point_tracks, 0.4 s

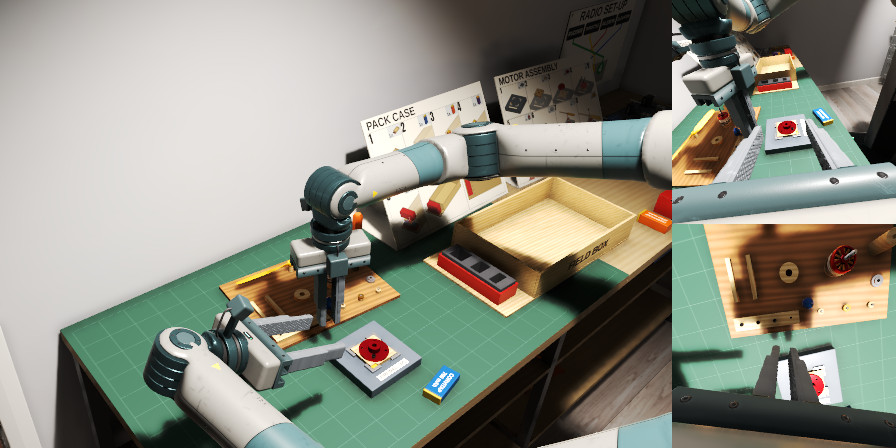R -14 167 1135, -3 83 55, 94 -16 29, 16. L -25 177 989, 69 0 72, 64 45 -62, 70. Base. Camera 835, 5 -83 -56
0: (329.1, 262.0, 1.069)
1: (318.1, 317.1, 1.130)
2: (336.7, 313.2, 1.140)
10: (259.8, 346.1, 0.903)
11: (337.5, 351.8, 0.961)
12: (301.7, 320.1, 1.017)
base: (0.000, 0.000, 0.000)

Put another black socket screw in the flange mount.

0: (310.8, 256.1, 1.100)
1: (300.7, 310.5, 1.159)
2: (318.3, 305.7, 1.172)
10: (259.9, 346.2, 0.902)
11: (337.6, 351.9, 0.961)
12: (301.8, 320.2, 1.017)
